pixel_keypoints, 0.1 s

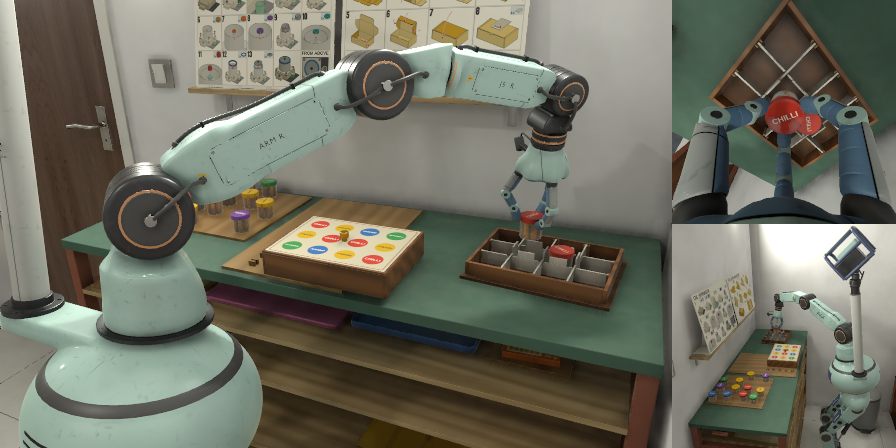R 382 -16 1115, 0 85 52, 96 15 -25, 40, tips 0 -27 146, 25 14 146, -24 14 146. Base. Camera 535, -5 -93 -37

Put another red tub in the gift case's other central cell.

R705409503682490501707495505t500512496i483490492m517490493 B500500500
